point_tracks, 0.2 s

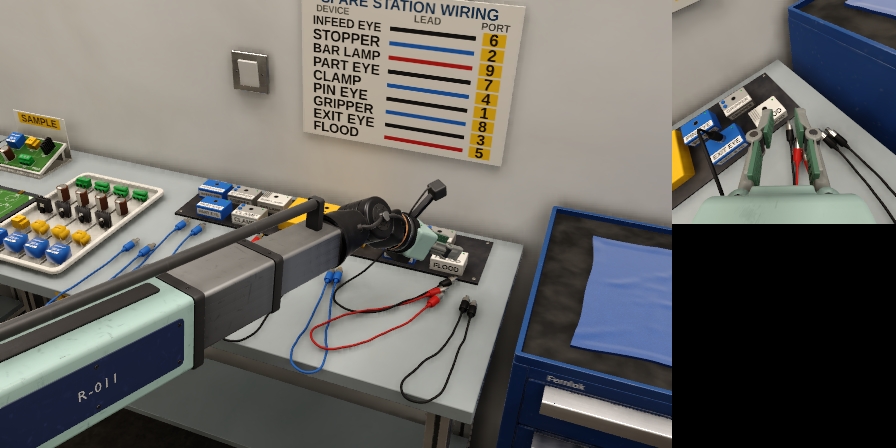R 199 40 1212, 68 19 71, 53 54 -66, 28. Base. Camera 753, 1 -86 -52
0: (404.9, 233.2, 1.127)
1: (437.2, 237.8, 1.227)
2: (454.1, 252.6, 1.196)
base: (0.000, 0.000, 0.000)

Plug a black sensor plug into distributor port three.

0: (406.6, 247.5, 1.133)
1: (436.2, 249.8, 1.236)
2: (455.6, 261.5, 1.205)
